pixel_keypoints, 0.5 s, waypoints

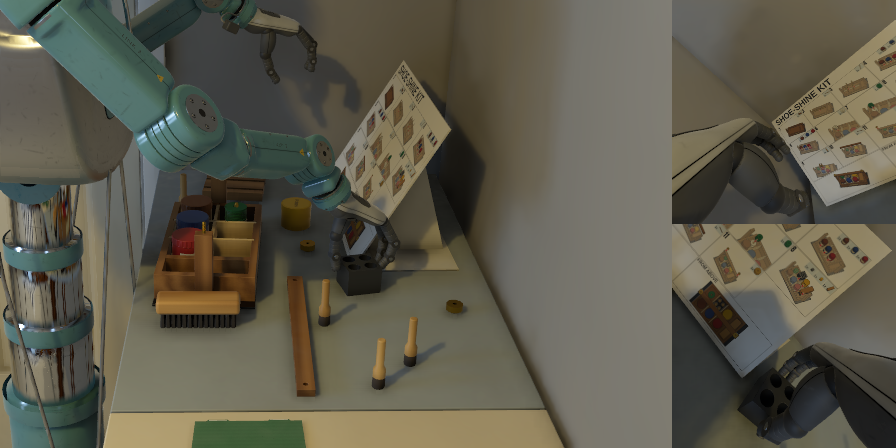R 40 62 1683, -5 91 42, 95 -9 30, 64, tips 15 6 125, 24 85 125, 7 85 126. L -84 -296 1931, 23 84 50, -90 37 -22, 55, tips 16 -11 124, 24 -82 125, 6 -81 125. Base. Camera 800, 5 -91 -41

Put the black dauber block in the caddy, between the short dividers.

R527455500505556502540551498t501504500i500492500m500493500 L440183500439279500471261500t500500500i500500500m500500500 B500500500
